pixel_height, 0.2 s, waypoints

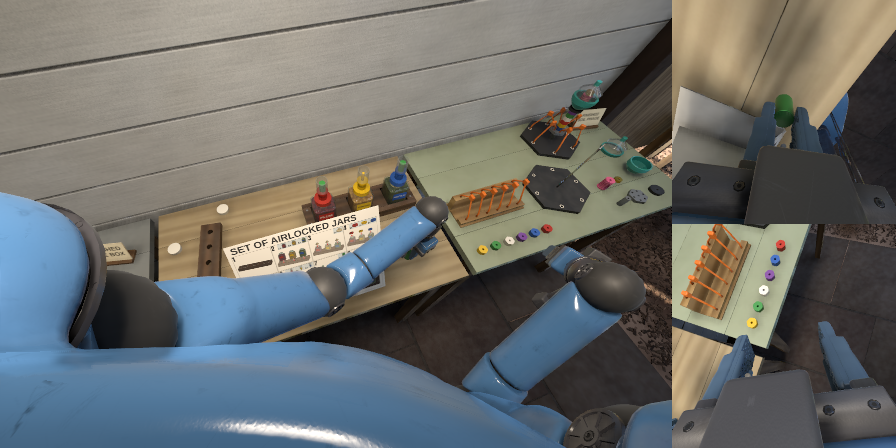R 515 571 236, 46 74 48, 71 1 -70, 68. L 229 770 355, 1 100 0, 57 0 -82, 20. Base. Camera 887, 0 86 51, 100 0 0

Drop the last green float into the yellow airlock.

R565262317500500500501 L403234154500491501495 B500500500
